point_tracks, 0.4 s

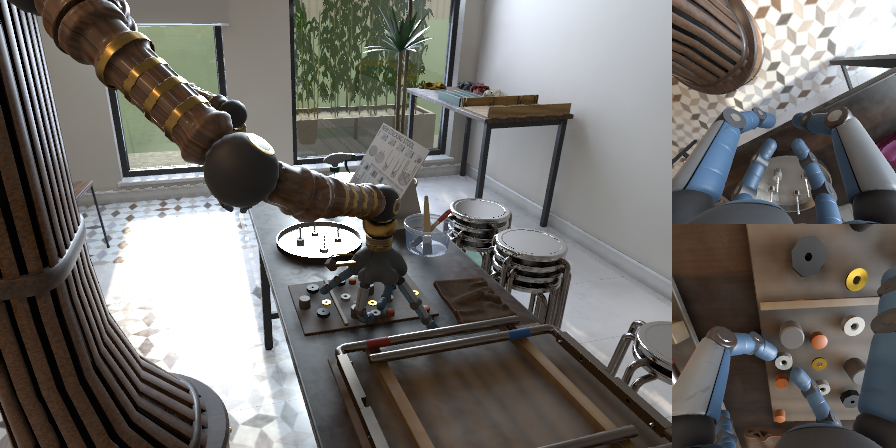R 93 214 1184, -1 92 40, 54 -33 77, 33, tips 0 -26 163, 146 0 157, 0 26 163, -146 0 158. L -301 -61 1562, -1 92 40, -50 -35 79, 40, tips 0 30 179, 30 0 179, 0 -30 179, -30 0 179. Base. Camera 685, 1 -92 -40
0: (376.6, 268.6, 1.136)
1: (368.9, 318.5, 1.163)
2: (379.7, 308.0, 1.204)
3: (0.000, -0.026, 0.163)
4: (0.146, 0.000, 0.157)
5: (0.000, 0.026, 0.163)
6: (-0.146, 0.000, 0.158)
10: (236.0, 166.8, 1.513)
11: (235.4, 200.6, 1.586)
12: (242.1, 206.8, 1.538)
13: (0.000, 0.030, 0.179)
14: (0.030, 0.000, 0.179)
15: (0.000, -0.030, 0.179)
16: (-0.030, 0.000, 0.179)
base: (0.000, 0.000, 0.000)

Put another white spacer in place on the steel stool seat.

0: (376.5, 270.8, 1.138)
1: (369.2, 320.3, 1.166)
2: (379.5, 310.1, 1.206)
3: (0.000, -0.024, 0.163)
4: (0.146, 0.000, 0.158)
5: (0.000, 0.024, 0.163)
